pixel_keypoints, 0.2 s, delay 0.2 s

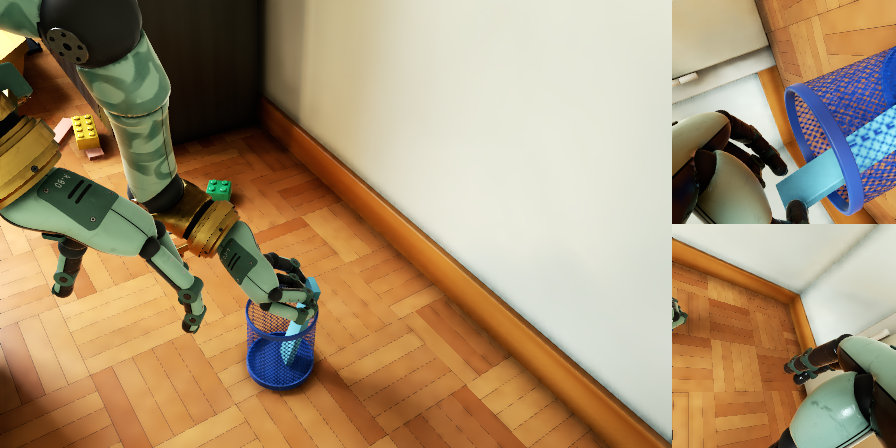R -152 54 437, -9 75 65, 98 17 -6, 81, tips 13 -10 103, 18 89 104, 3 90 105. L -27 76 667, 76 24 61, -36 -62 69, 14, tips 13 -20 92, 15 -55 92, 5 -38 53. Camera 606, 8 -76 -64

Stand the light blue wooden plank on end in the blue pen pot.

R266407500227589500359626500 L371551475460558491477613464t499516504i498481504m500500506
